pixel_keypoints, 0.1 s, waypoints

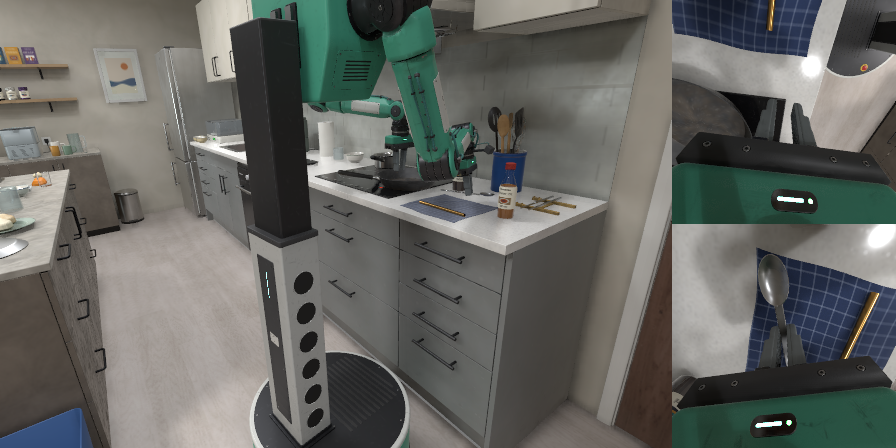R 484 -117 1322, 20 95 22, -57 30 -77, 9. L 243 -218 1392, 3 93 37, -86 21 -47, 20. Base. Camera 414, -5 -94 -34

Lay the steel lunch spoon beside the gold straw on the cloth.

R604407504610455494607457504 L563366500558415500566413500 B500500500
